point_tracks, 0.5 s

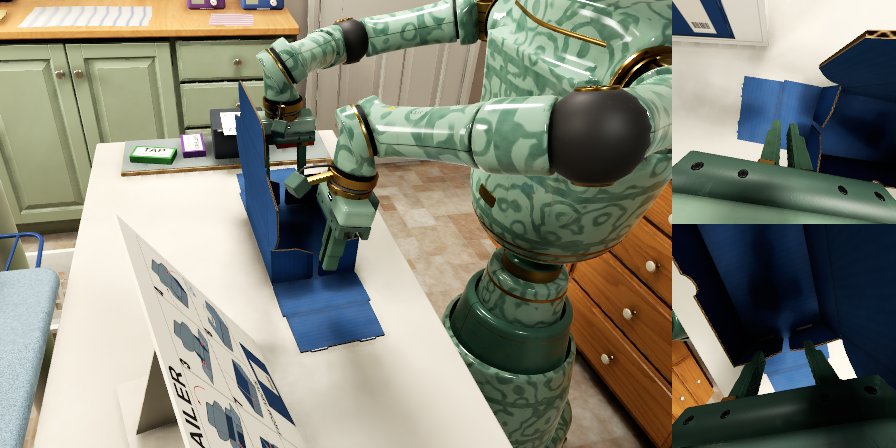R -100 -97 1051, -4 82 58, -97 11 -22, 54. L -10 51 821, -23 83 51, -27 -56 78, 10. Base. Camera 606, 6 -82 -57
0: (281.8, 113.7, 0.982)
1: (301.7, 170.4, 1.060)
2: (263.3, 173.8, 1.043)
10: (347.7, 188.1, 0.760)
11: (325.5, 251.1, 0.833)
12: (330.8, 263.3, 0.810)
base: (0.000, 0.000, 0.000)

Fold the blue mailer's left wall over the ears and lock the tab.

0: (281.5, 117.7, 0.986)
1: (301.0, 174.0, 1.064)
2: (262.6, 176.9, 1.048)
10: (356.4, 256.7, 0.704)
11: (346.9, 319.4, 0.779)
12: (351.6, 329.2, 0.764)
